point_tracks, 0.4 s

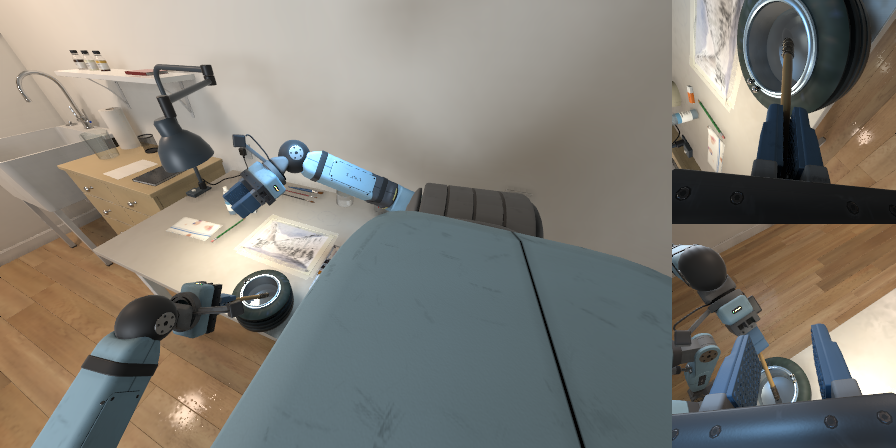R -223 -45 504, -72 67 -18, -62 -51 60, 45. L -258 181 523, 24 16 96, -12 98 -13, 7. Camera 1354, 0 -77 -63
0: (276.7, 169.7, 0.526)
1: (241.2, 209.9, 0.485)
2: (230.7, 196.7, 0.524)
10: (177.5, 311.7, 0.408)
11: (223.3, 306.2, 0.522)
12: (225.4, 294.4, 0.525)

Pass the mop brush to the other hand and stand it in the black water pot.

0: (276.7, 169.7, 0.526)
1: (241.2, 210.0, 0.485)
2: (230.8, 196.8, 0.524)
10: (180.4, 313.3, 0.415)
11: (225.4, 305.8, 0.529)
12: (226.9, 297.1, 0.531)
